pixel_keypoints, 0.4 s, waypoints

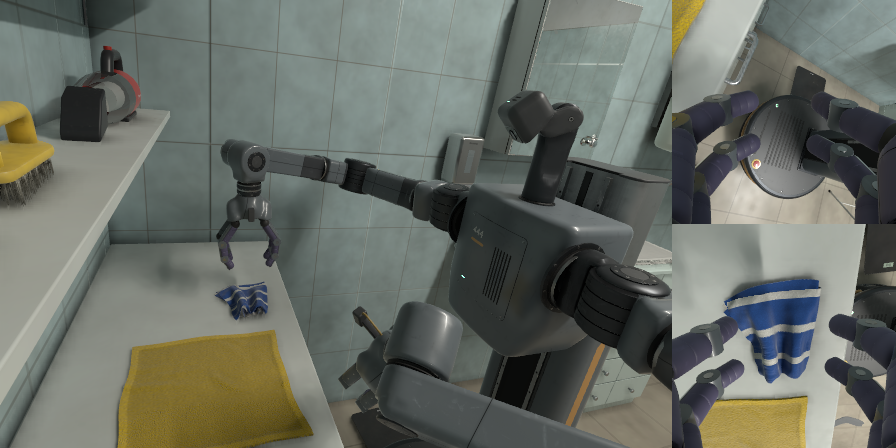R -230 90 1028, -8 93 35, 95 -4 31, 80, tips 22 -50 176, 22 49 176, -22 49 176, -22 -49 176. L 71 267 702, -13 47 87, 77 -50 39, 45, tips 22 32 176, 22 -32 176, -22 -32 176, -22 32 176. Camera 1445, 11 -93 -35

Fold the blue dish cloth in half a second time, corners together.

R417492500402556506430555495t500517500i500484500m500484500r500516500 L555701501t500500500i500499500m500500500r500500500
